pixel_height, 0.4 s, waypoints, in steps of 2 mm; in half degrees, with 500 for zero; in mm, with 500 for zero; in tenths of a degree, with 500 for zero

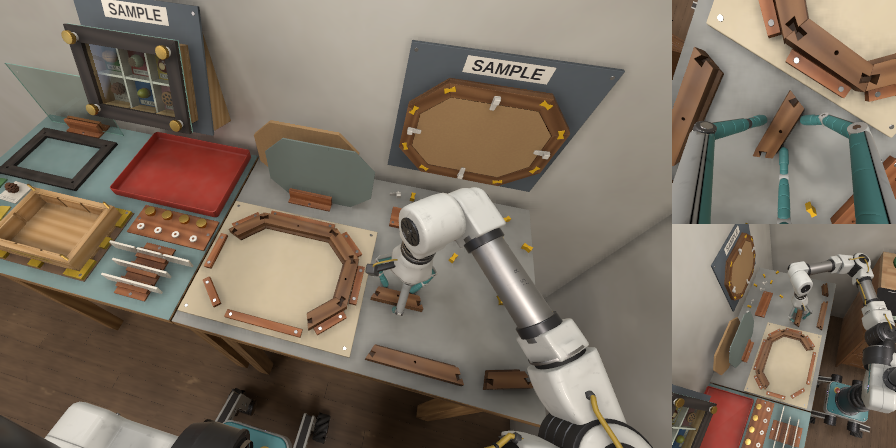R 148 714 278, 0 100 0, 25 0 97, 58, tips 0 -36 199, 30 18 199, -31 18 200. Base. Camera 1583, 1 84 55, 100 -1 0

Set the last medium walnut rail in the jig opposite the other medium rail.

R397293435500500500473t500515500i489493500m513492499 B500500500
